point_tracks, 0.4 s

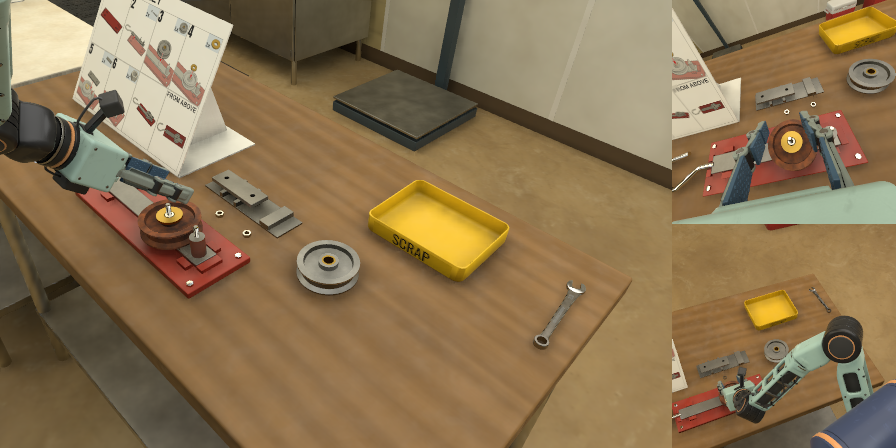R -263 -64 851, 46 19 87, 72 49 -49, 56. Base. Camera 619, 6 -77 -63
0: (102.2, 159.1, 0.746)
1: (152.2, 171.1, 0.869)
2: (180.3, 193.2, 0.832)
base: (0.000, 0.000, 0.000)

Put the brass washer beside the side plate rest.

0: (96.0, 171.3, 0.748)
1: (146.8, 182.2, 0.870)
2: (174.5, 204.7, 0.833)
